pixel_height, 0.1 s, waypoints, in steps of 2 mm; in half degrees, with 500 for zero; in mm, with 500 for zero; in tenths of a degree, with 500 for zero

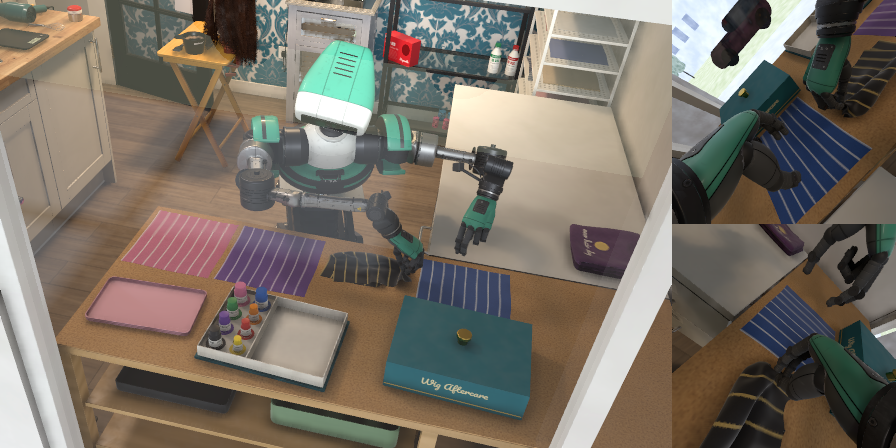R 270 1154 1391, -3 100 0, 99 3 -14, 0, tips 16 43 122, 24 55 125, 6 54 124, -10 43 56, -22 42 51. L 426 1064 1400, -1 100 1, 47 -1 88, 60, tips 15 -10 124, 24 -84 125, 6 -84 125, -10 -40 66, -22 -39 59. Base. Camera 1993, 4 59 81, 100 -7 0

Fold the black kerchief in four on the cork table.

R404270414t500506497i499496499m500497499r500500500l500500500 L465242464500501500501t499500500i500500500m500500500r500500500l500500500 B500500500
